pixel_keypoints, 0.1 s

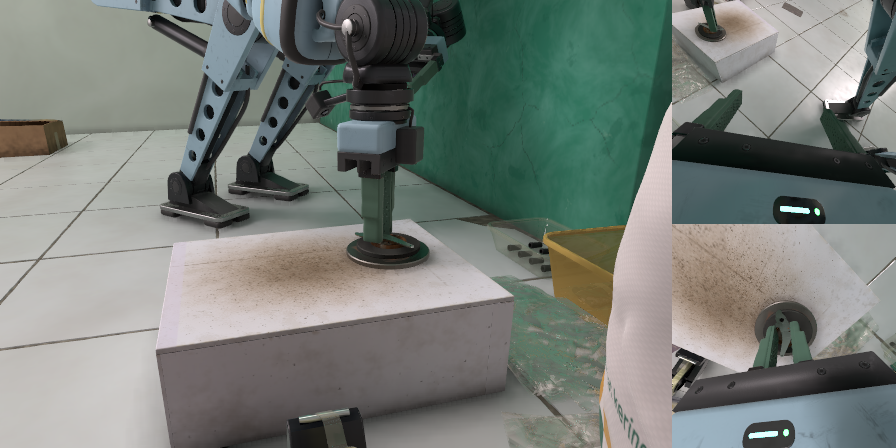R 48 4 547, 1 95 31, 45 -28 85, 19. L 93 -257 883, -61 69 -39, -72 -27 64, 110. Camera 310, -2 -95 -31

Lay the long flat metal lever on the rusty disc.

R543347501536513508546501494 L585235500
